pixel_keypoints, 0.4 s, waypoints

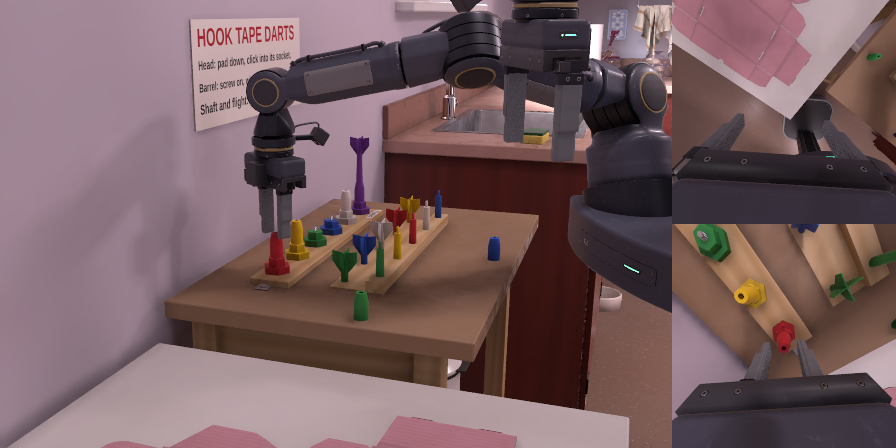R -98 6 1295, 1 97 26, 62 20 -76, 37. L 208 -88 819, 1 97 26, -18 -25 95, 110. Camera 1266, 0 -97 -26

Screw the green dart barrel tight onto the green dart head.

R444387484429496467463496502 L705195500
